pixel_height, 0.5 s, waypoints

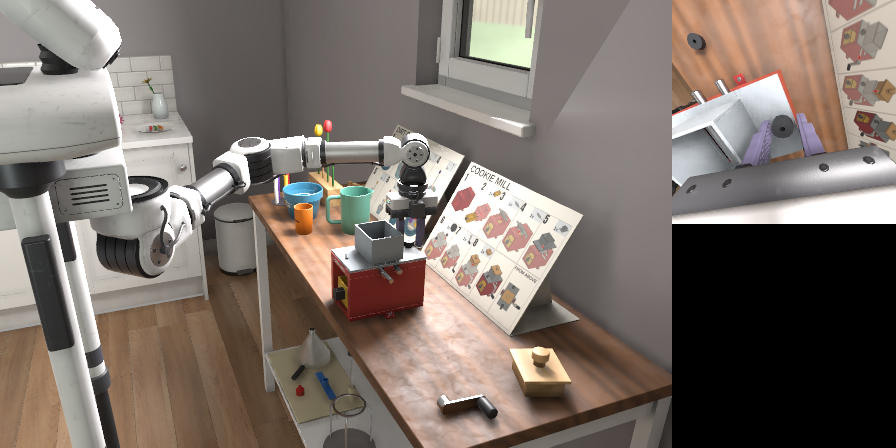R 170 570 1246, -1 100 -1, 97 1 23, 35. Base. Camera 716, 0 39 92, 100 1 0

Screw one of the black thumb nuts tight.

R409241147500501500467 B500500500
